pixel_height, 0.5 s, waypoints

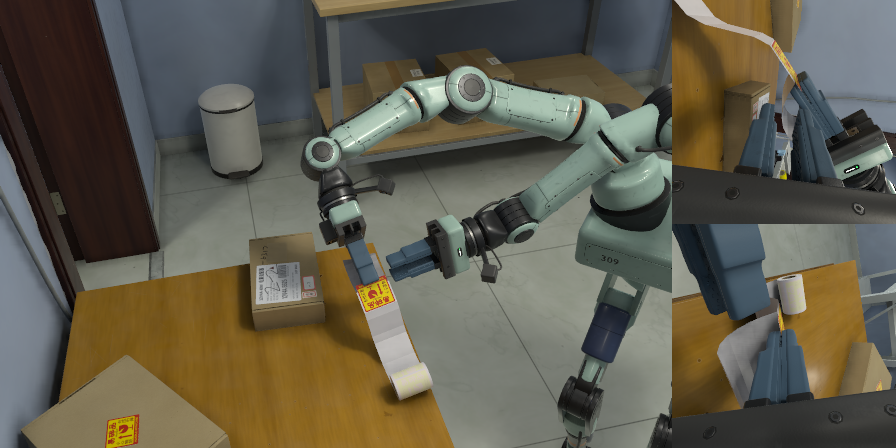R 13 747 853, 33 62 -71, 4 -76 -64, 0. L 62 755 885, -94 18 -28, -20 -98 3, 19. Camera 875, -3 60 80, 100 6 0

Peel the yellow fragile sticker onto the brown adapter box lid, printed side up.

R368276128500500500499 L383271116494501498497
